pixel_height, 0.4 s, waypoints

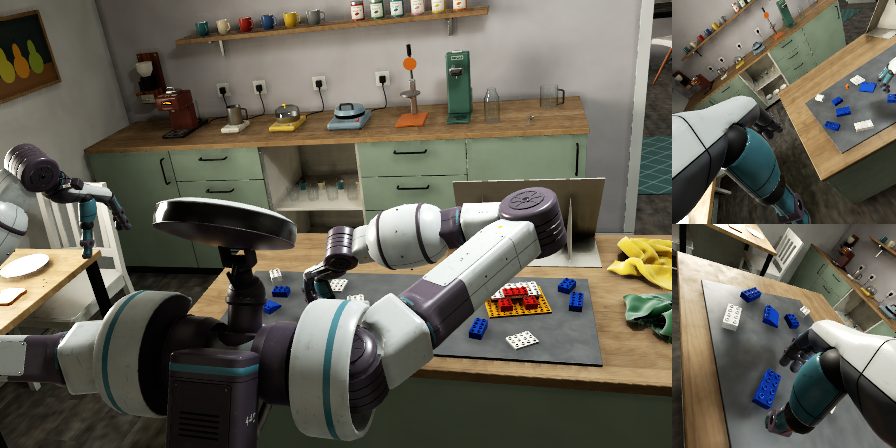R -149 884 1373, 0 100 1, -51 -1 86, 74, tips 22 11 153, 33 105 155, 9 105 154. L -625 567 1295, 0 100 0, -29 0 -96, 119, tips 21 14 152, 30 -130 154, 6 -130 154. Base. Camera 962, -5 42 90, 99 13 0

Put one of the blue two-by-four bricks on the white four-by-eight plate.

R319314055500500500501t500500500i500500500m500500501 L105236395500500500500i500500500m500500500 B500500500
